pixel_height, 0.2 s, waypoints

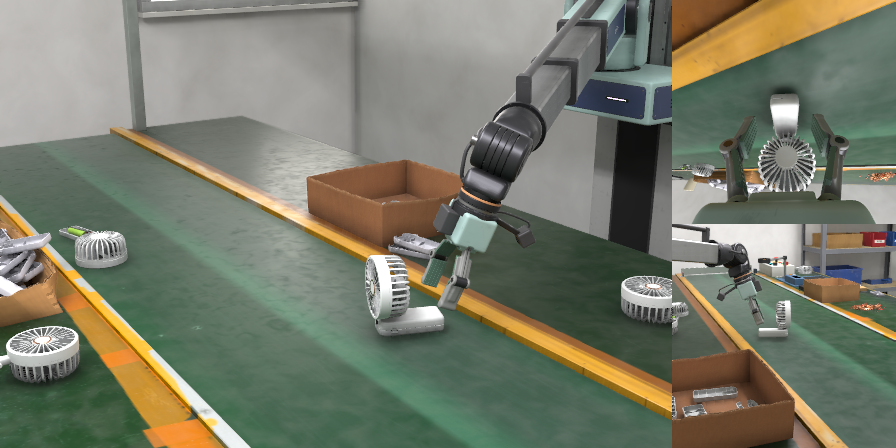R 147 498 1256, -37 93 0, 21 9 -97, 69. Camera 558, 0 30 95, 100 1 0

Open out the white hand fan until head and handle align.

R431305035500500500500
